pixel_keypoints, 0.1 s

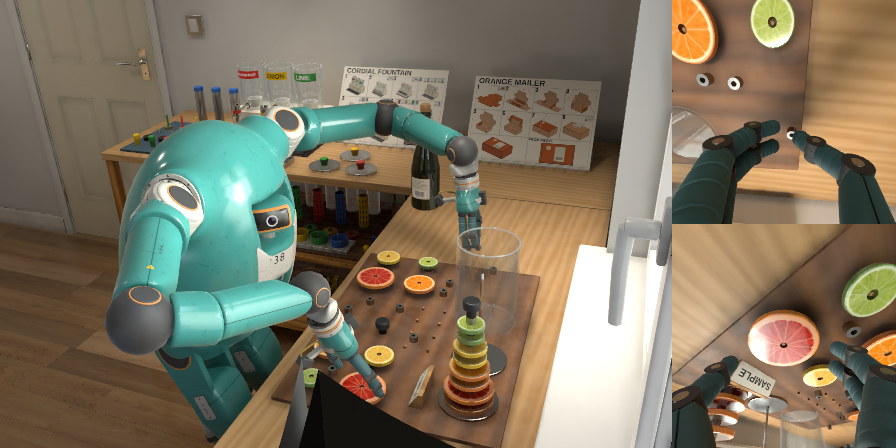R 43 283 1262, 38 72 59, -55 -34 77, 100, tips 0 -59 145, 12 58 147, -12 58 147. L 339 47 1638, 19 92 33, 42 -38 83, 13, tips 0 18 143, 12 -12 145, -12 -12 145. Base. Camera 880, -6 -89 -44

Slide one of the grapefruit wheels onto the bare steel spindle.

R498663500542748498503698502t500500500i500500500m500500500 L642470503649534502648540506t500496499i500500500m500500500 B500500500
